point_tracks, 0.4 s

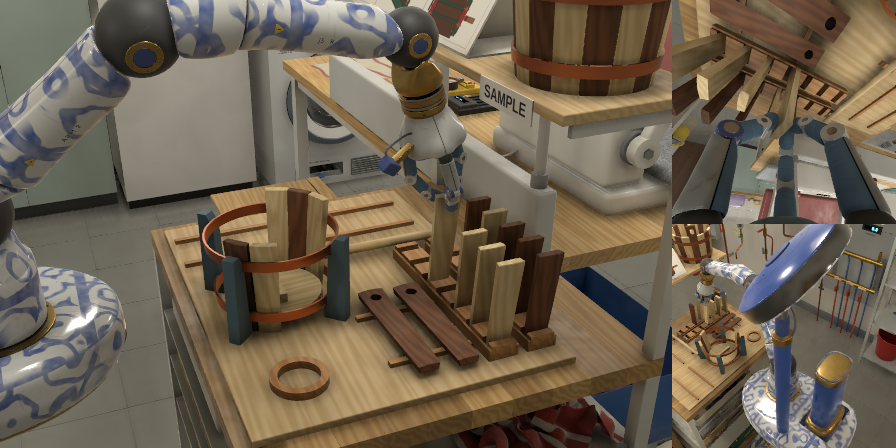R 156 -39 1155, 27 77 58, -29 -51 81, 7, tips 0 -15 147, 6 7 144, -6 7 144. Base. Camera 1565, -2 -90 -44
0: (428.5, 124.8, 1.085)
1: (449.2, 200.3, 1.145)
2: (441.6, 191.1, 1.166)
3: (0.000, -0.015, 0.147)
4: (0.006, 0.007, 0.144)
5: (-0.006, 0.007, 0.144)
base: (0.000, 0.000, 0.000)

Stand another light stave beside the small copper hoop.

0: (368.1, 78.2, 1.083)
1: (392.5, 160.5, 1.128)
2: (394.2, 154.2, 1.145)
3: (0.000, 0.003, 0.137)
4: (-0.002, -0.008, 0.136)
5: (0.001, -0.007, 0.137)
